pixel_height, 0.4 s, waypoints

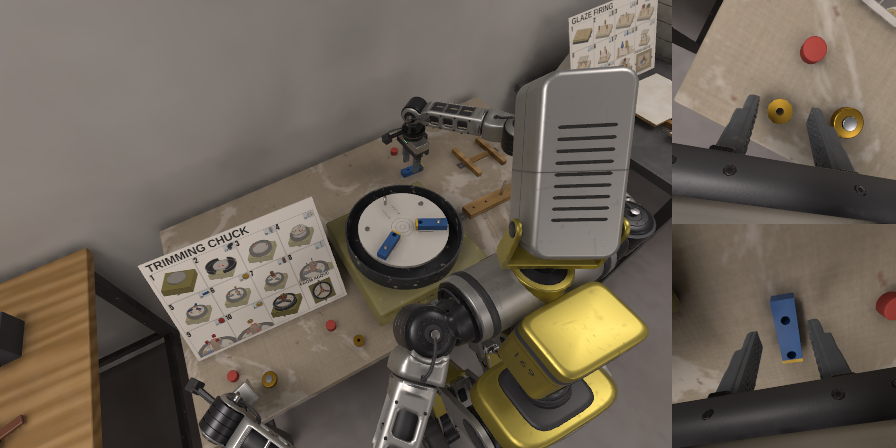R 150 848 849, 0 100 0, -44 0 90, 46. L -327 848 140, -26 93 27, 73 0 69, 48. Base. Camera 895, -10 80 59, 99 12 0

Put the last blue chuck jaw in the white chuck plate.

R410166025500507500500 L236402047500500500500 B500500500
